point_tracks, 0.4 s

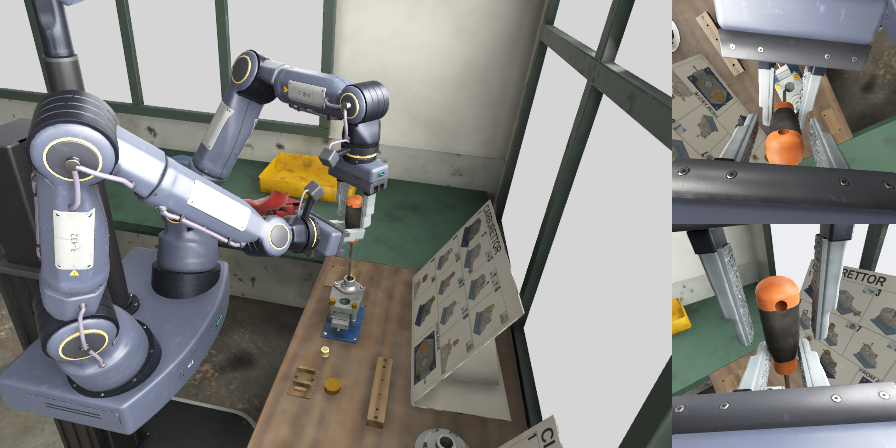R 32 12 936, 67 -4 74, 69 39 -61, 29. L 35 -18 919, -6 86 50, -69 -40 60, 54. Base. Camera 757, 5 -86 -50
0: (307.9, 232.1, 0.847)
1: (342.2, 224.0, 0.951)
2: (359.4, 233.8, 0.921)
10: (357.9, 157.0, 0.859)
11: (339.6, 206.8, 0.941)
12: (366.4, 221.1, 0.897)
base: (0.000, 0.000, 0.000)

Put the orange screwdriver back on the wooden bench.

0: (308.1, 232.0, 0.847)
1: (347.2, 226.8, 0.942)
2: (354.3, 230.8, 0.930)
10: (359.4, 137.3, 0.840)
11: (340.6, 189.8, 0.922)
12: (368.0, 203.6, 0.878)
